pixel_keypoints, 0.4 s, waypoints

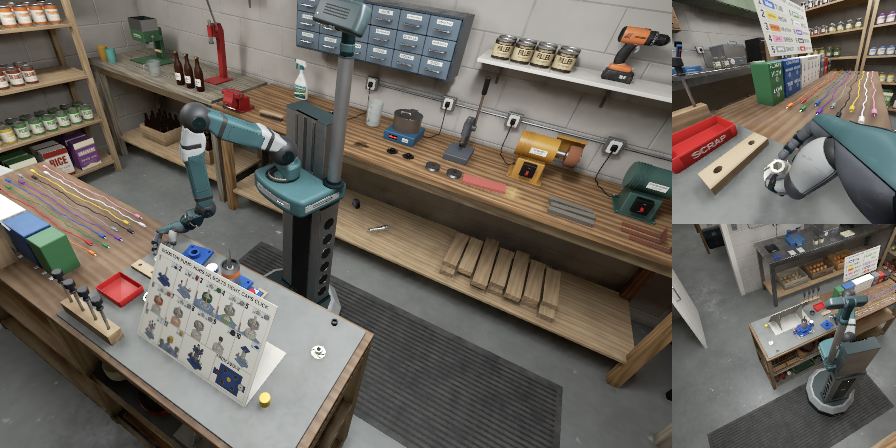R -661 110 1353, -25 96 -12, -96 -23 14, 15, tips 15 25 125, 15 67 125, 6 43 74. Base. Camera 1008, 9 -79 -61

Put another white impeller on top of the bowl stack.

R335496500328543501322541499t500506500i500496501m500500500
